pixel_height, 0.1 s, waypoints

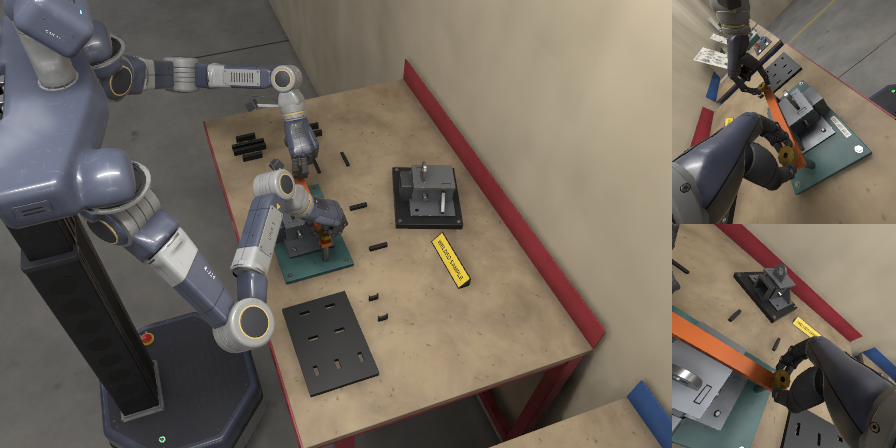R -29 1074 894, -1 100 0, 95 1 31, 23, tips 14 27 124, 24 65 125, 6 66 125, -10 42 56, -22 42 50. L -104 1074 1111, 0 100 0, -31 0 95, 23, tips 15 -27 124, 24 -64 125, 5 -65 125, -10 -43 56, -22 -42 51. Base. Camera 1197, 0 76 65, 100 0 0

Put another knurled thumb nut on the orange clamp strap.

R324231122499518499505t500497500i500504500m500503500r499499501l501500500 L296169122499517500506t500504500i500496500m500496500r500500500l500501500 B500500500
